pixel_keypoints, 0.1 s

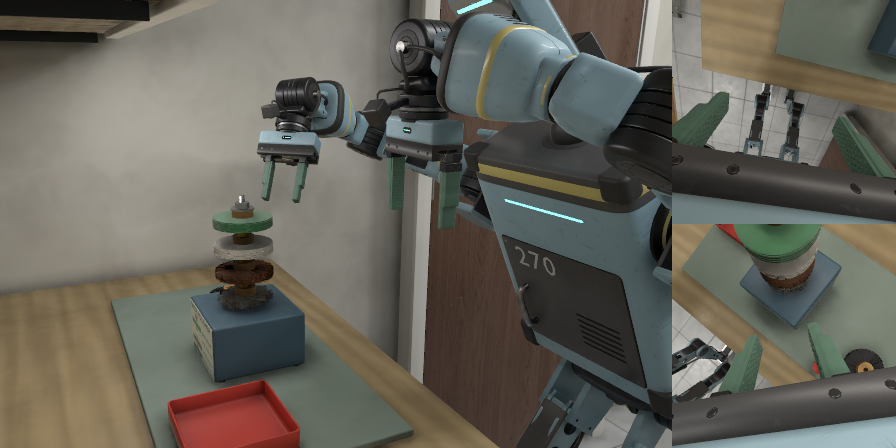R -103 -55 1124, -14 95 -27, -97 -7 24, 49. L 113 -20 801, -1 97 25, -44 -23 87, 110. Base. Camera 507, 1 -97 -25

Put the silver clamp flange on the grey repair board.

R459352476459438464426434473 L586342500
